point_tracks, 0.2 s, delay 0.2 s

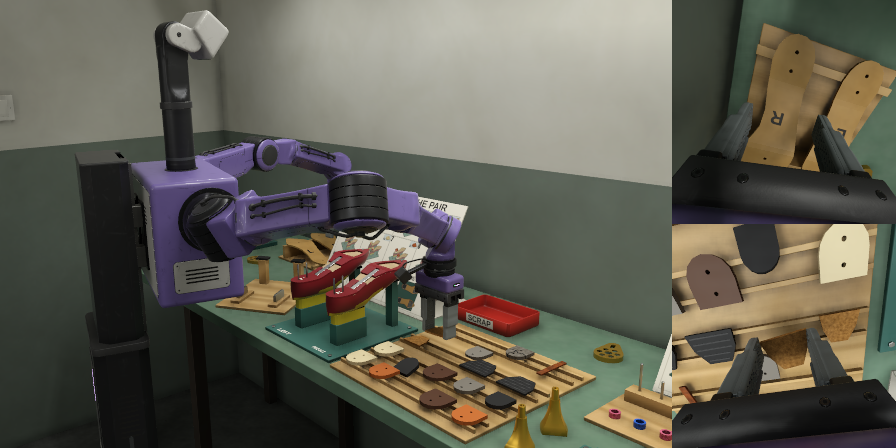R 215 218 1425, 3 97 24, -60 -17 78, 50. L 7 25 2188, 2 97 23, -71 18 -68, 68. Base. Camera 621, -3 -97 -23
0: (438.2, 272.6, 1.397)
1: (450.2, 332.5, 1.398)
2: (426.1, 322.6, 1.453)
10: (336.5, 193.8, 2.160)
11: (327.4, 233.3, 2.157)
12: (347.0, 228.1, 2.218)
base: (0.000, 0.000, 0.000)

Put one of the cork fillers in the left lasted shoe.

0: (418.6, 222.8, 1.428)
1: (429.8, 281.4, 1.429)
2: (407.7, 273.9, 1.482)
10: (336.5, 193.9, 2.160)
11: (327.4, 233.3, 2.158)
12: (347.0, 228.2, 2.218)
